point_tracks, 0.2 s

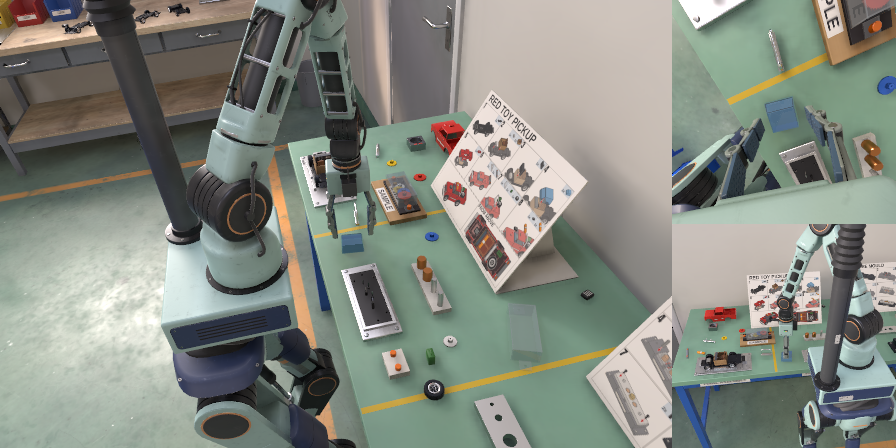R 39 9 1217, 9 77 63, 99 -10 -1, 73. Base. Camera 835, -9 -77 -63
0: (347.8, 186.0, 1.142)
1: (332.2, 228.7, 1.217)
2: (370.6, 224.8, 1.216)
base: (0.000, 0.000, 0.000)

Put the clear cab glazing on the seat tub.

0: (346.8, 193.1, 1.155)
1: (331.4, 235.0, 1.231)
2: (369.4, 231.1, 1.229)
